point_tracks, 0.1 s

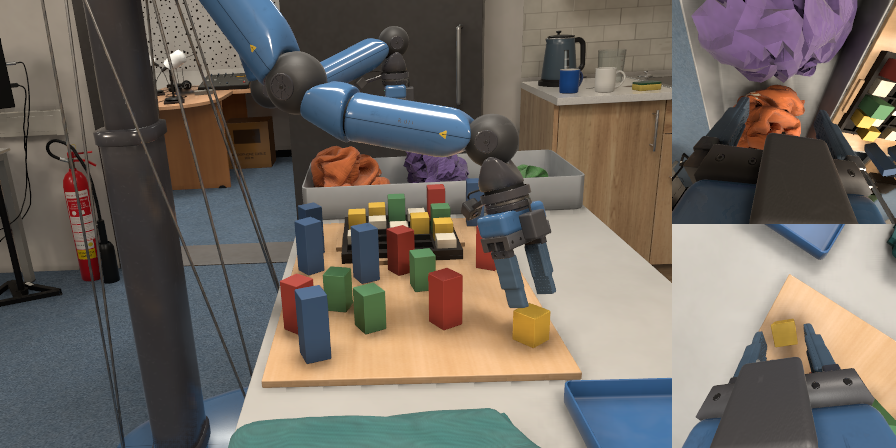R 278 97 895, 27 96 4, -79 24 -57, 55. L 153 -231 1596, 6 95 32, -4 32 -95, 94. Base. Camera 480, -6 -95 -32
0: (508.4, 209.6, 0.890)
1: (545.4, 282.9, 0.916)
2: (513.5, 298.7, 0.874)
10: (393.7, 84.3, 1.558)
11: (396.3, 136.3, 1.542)
12: (394.0, 128.2, 1.650)
base: (0.000, 0.000, 0.000)

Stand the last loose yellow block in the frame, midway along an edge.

0: (508.5, 211.9, 0.891)
1: (545.5, 285.0, 0.917)
2: (513.5, 300.9, 0.875)
10: (393.9, 84.2, 1.557)
11: (396.4, 136.3, 1.541)
12: (394.1, 128.2, 1.649)
